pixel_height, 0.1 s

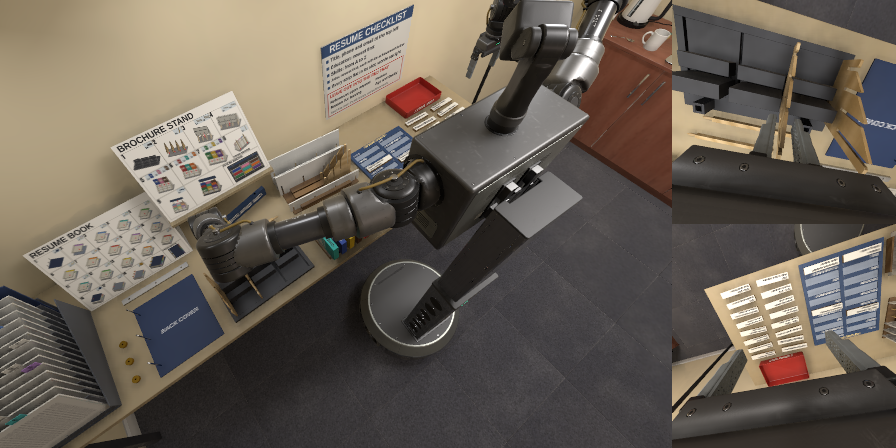R 522 754 1080, 0 100 0, -83 0 -55, 110. L -379 1028 415, 0 100 0, -79 0 -61, 22. Base. Camera 1184, -3 87 49, 100 3 0

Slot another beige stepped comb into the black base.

R480067430 L233258203500500500500 B500500500
